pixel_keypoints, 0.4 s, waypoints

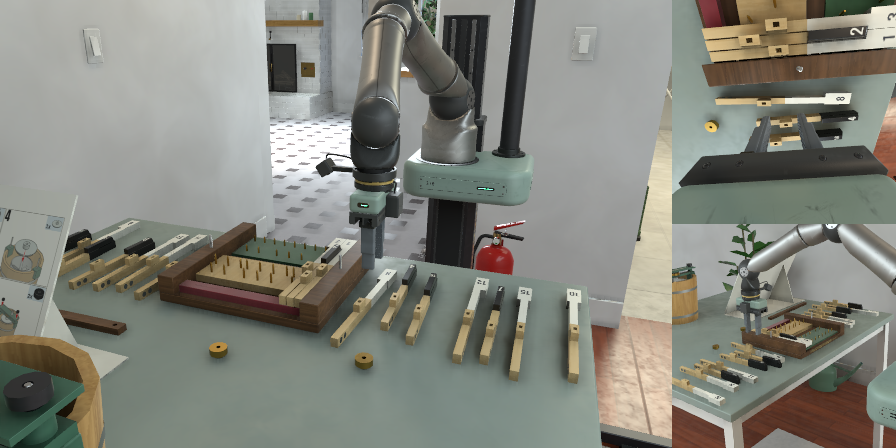R 61 54 915, 0 94 34, 35 -32 88, 38. Base. Camera 464, 0 -94 -34

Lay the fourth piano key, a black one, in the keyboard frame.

R558478499551589499559568499 B500500500
